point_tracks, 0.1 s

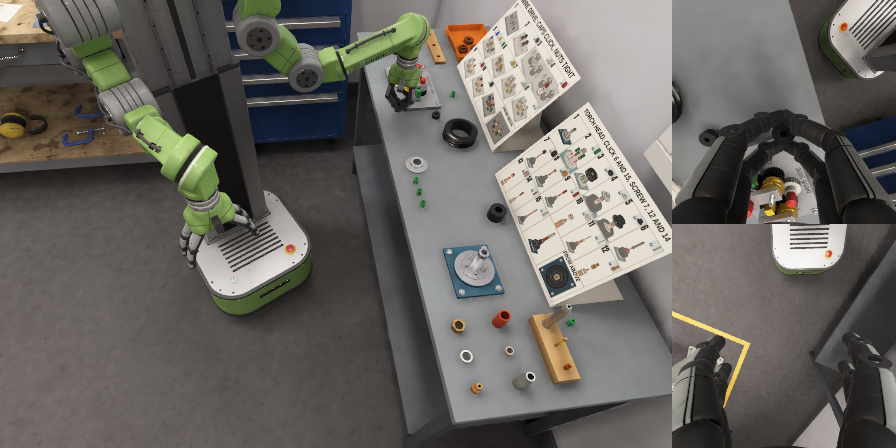R -249 37 912, -2 55 84, 83 -45 32, 126, tips 18 -74 147, 18 74 147, -18 74 147, -18 -74 147. L 199 -378 1336, -2 55 84, -96 -24 14, 0, tips 19 2 145, 18 -4 145, -18 -3 146, -18 3 146. Base. Camera 1761, 2 -55 -83
0: (206.9, 207.8, 0.812)
1: (187.7, 256.2, 0.889)
2: (250.0, 224.5, 0.936)
3: (0.018, -0.074, 0.147)
4: (0.018, 0.074, 0.147)
5: (-0.018, 0.074, 0.147)
6: (-0.018, -0.074, 0.147)
10: (403.9, 71.2, 1.236)
11: (394.9, 102.8, 1.337)
12: (401.1, 104.1, 1.335)
13: (0.019, 0.002, 0.145)
14: (0.018, -0.004, 0.145)
15: (-0.018, -0.003, 0.146)
16: (-0.018, 0.003, 0.146)
base: (0.000, 0.000, 0.000)

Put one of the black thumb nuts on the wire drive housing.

0: (206.7, 207.8, 0.812)
1: (187.6, 256.2, 0.889)
2: (249.9, 224.5, 0.936)
10: (406.4, 59.7, 1.220)
11: (396.7, 93.1, 1.320)
12: (403.2, 93.5, 1.320)
13: (0.018, -0.004, 0.142)
14: (0.018, 0.005, 0.141)
15: (-0.018, 0.008, 0.141)
16: (-0.018, -0.008, 0.141)
